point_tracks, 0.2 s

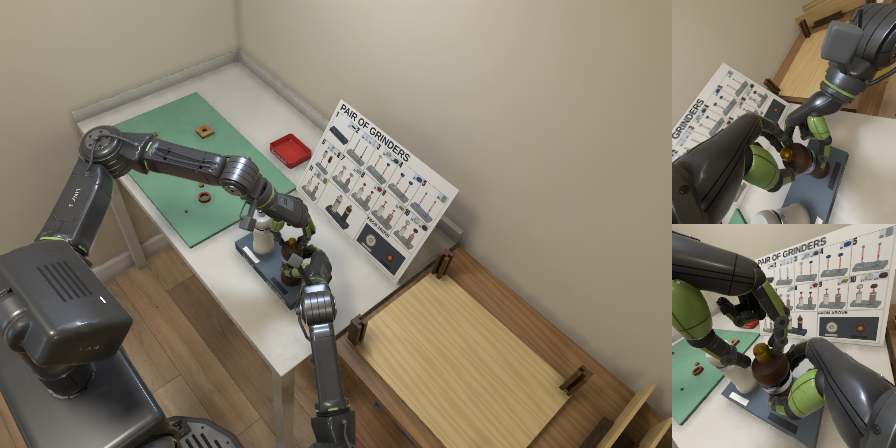R -100 89 1213, -65 -5 76, 65 -56 52, 41, tips 15 17 124, 24 73 125, 6 73 124, -10 43 56, -22 42 51. L -103 39 1163, -8 63 77, -99 0 -10, 28, tips 15 -26 124, 24 -68 125, 6 -68 125, -10 -39 64, -21 -38 58. Base. Camera 1113, 7 -63 -78
0: (324.8, 265.6, 1.122)
1: (284.2, 267.8, 1.198)
2: (301.8, 252.6, 1.229)
3: (0.015, 0.017, 0.124)
4: (0.024, 0.073, 0.125)
5: (0.006, 0.073, 0.124)
6: (-0.010, 0.043, 0.056)
7: (-0.022, 0.042, 0.051)
10: (290.7, 205.7, 1.070)
11: (279.6, 240.0, 1.161)
12: (300.4, 239.9, 1.166)
13: (0.015, -0.026, 0.124)
14: (0.024, -0.068, 0.125)
15: (0.006, -0.068, 0.125)
16: (-0.010, -0.039, 0.064)
17: (-0.021, -0.038, 0.058)
base: (0.000, 0.000, 0.000)

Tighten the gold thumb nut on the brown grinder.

0: (324.8, 265.6, 1.122)
1: (286.4, 265.9, 1.201)
2: (299.7, 254.4, 1.225)
3: (0.017, 0.049, 0.116)
4: (0.022, 0.059, 0.122)
5: (0.006, 0.056, 0.119)
6: (-0.011, 0.042, 0.056)
7: (-0.021, 0.041, 0.052)
10: (290.4, 206.2, 1.069)
11: (280.2, 243.8, 1.154)
12: (299.5, 237.0, 1.170)
14: (0.024, -0.069, 0.125)
15: (0.006, -0.069, 0.125)
16: (-0.010, -0.040, 0.065)
